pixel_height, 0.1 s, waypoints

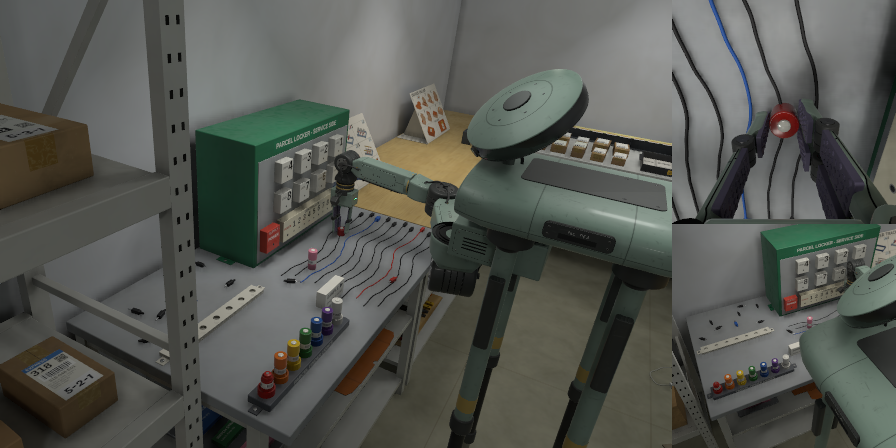R 85 825 1691, 0 100 0, -88 0 48, 28. Base. Camera 857, 3 43 90, 100 -8 0

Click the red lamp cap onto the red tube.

R341223041500500500492 B500500500
